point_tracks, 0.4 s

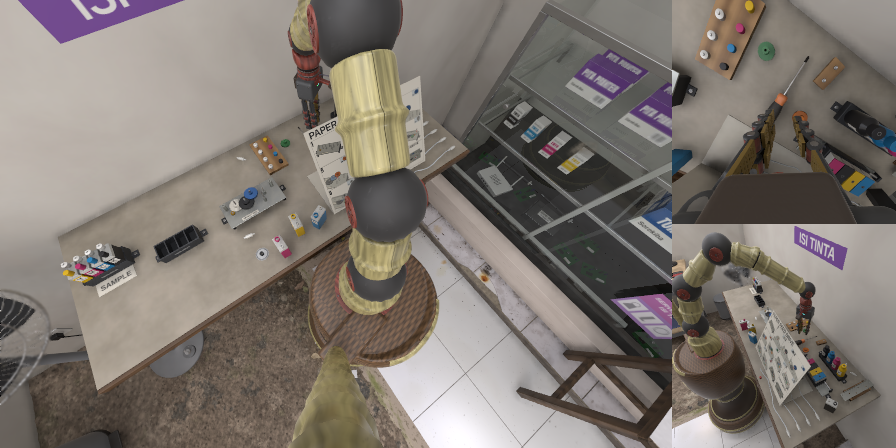R -77 -367 884, 1 39 92, 35 -86 37, 30. Base. Camera 1650, -1 -39 -92
0: (310.0, 90.1, 0.773)
1: (310.7, 125.0, 0.875)
2: (316.1, 115.0, 0.893)
base: (0.000, 0.000, 0.000)

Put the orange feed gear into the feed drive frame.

0: (325.5, 99.7, 0.833)
1: (323.0, 130.6, 0.936)
2: (331.4, 122.5, 0.951)
